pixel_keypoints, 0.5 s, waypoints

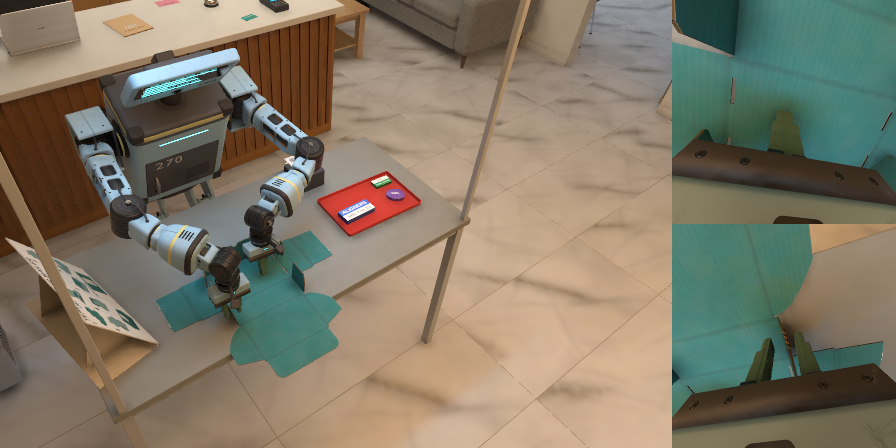R -308 259 1589, -4 73 69, -82 37 -43, 29. L -239 155 1756, -2 82 57, -81 32 -49, 0. Base. Camera 2178, 4 -72 -70

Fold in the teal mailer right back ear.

R392590500403624499391633501 L423525498417574493435563505 B500500500
